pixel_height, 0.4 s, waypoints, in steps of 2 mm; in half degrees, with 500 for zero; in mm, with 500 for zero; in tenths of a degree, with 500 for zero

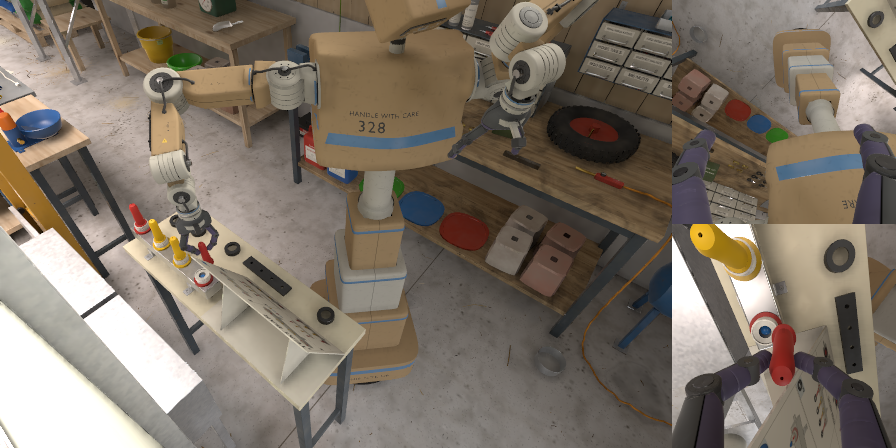R -369 911 737, 1 100 0, 85 -1 52, 17, tips 0 -18 145, 0 16 146. L 348 540 730, -3 96 27, -99 0 -11, 126, tips 0 75 146, 0 -74 147. Base. Camera 1962, 2 73 68, 100 -2 0

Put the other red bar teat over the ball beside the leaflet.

R195257516500500501485t500507497i500489496 L484150711 B500500500
